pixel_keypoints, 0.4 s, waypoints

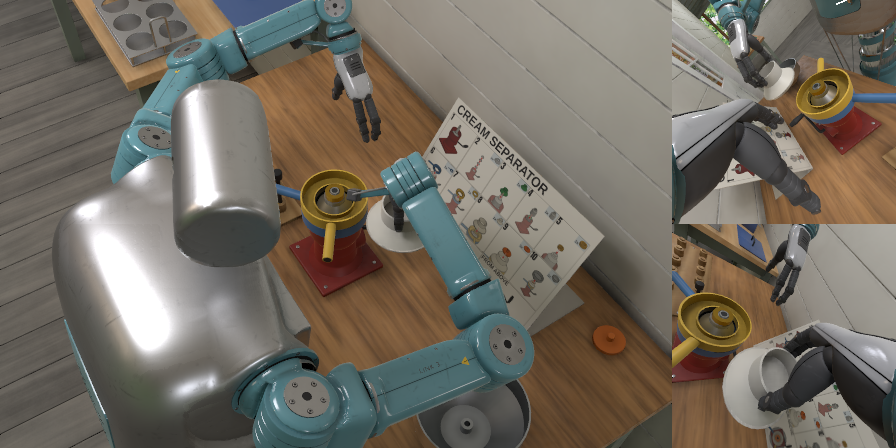R 119 -34 1352, 2 60 80, 18 -79 58, 73, tips 15 2 125, 21 91 126, 4 91 126. L 35 -213 1505, 1 61 80, -49 -69 53, 96, tips 17 23 119, 22 -107 124, 4 -110 125. Base. Camera 1333, -1 -61 -80

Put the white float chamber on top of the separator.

R519357515521450517516402511t501519500i499488500m500494500 L517271500t500499501i500498499
